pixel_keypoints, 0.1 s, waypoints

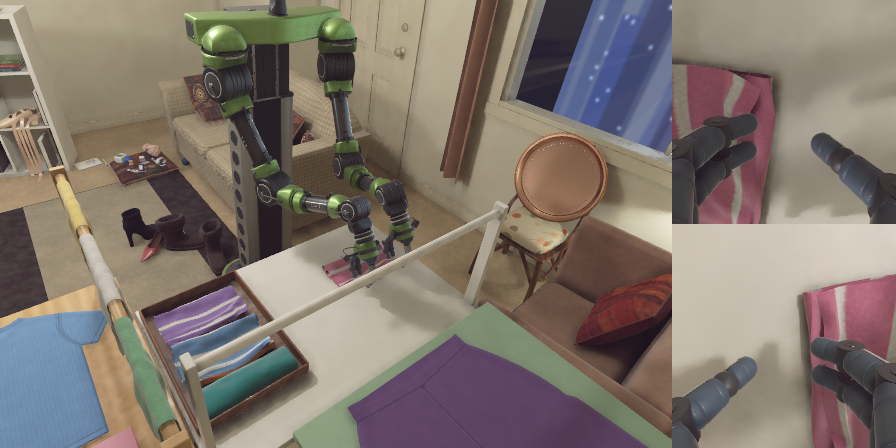R 86 172 1355, -5 80 59, -56 -51 65, 40, tips 0 -29 146, 12 28 147, -12 28 146. L 207 117 1441, -4 80 59, 61 49 -62, 40, tips 0 29 145, 12 -28 147, -12 -28 146. Base. Camera 1004, 5 -80 -59

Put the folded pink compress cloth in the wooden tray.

R517521517520574515508555519t500497500i500502500m500502500 L555495516557545513544529517t500502500i500498500m500498500 B500500500
